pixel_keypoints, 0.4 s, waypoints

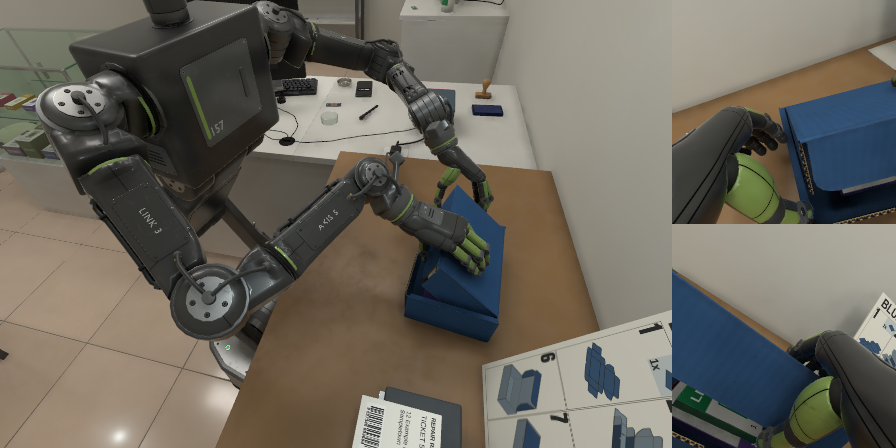R 213 62 617, 34 73 59, 86 0 -50, 82, tips 12 1 125, 21 99 126, 4 97 125, -12 96 121, -27 96 106. L 270 -31 735, -9 92 37, -96 -18 20, 68, tips 17 -5 124, 21 -88 125, 4 -88 125, -13 -89 122, -27 -90 109. Base. Camera 609, -6 -69 -72

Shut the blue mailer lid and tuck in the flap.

R615481493589547497641558516t504497499i500502499m500497501r500500500l500501500 L630405511600480511637489512t495498500i500500500m500501500r500501500l499501501 B500500500
